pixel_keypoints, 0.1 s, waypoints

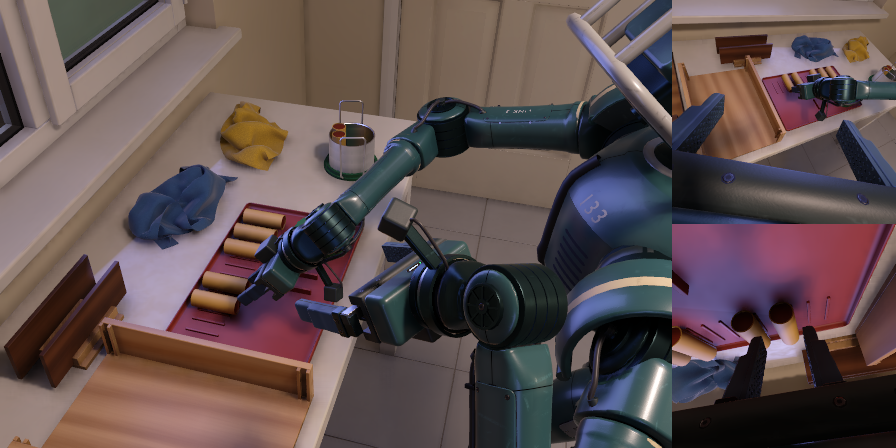R -140 106 1143, -63 48 62, -27 61 -75, 37. L 17 57 699, -57 -2 82, 74 -45 50, 110. Base. Camera 1669, 0 -78 -62

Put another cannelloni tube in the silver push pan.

R448567524414596522402631523 L597600500 B500500500
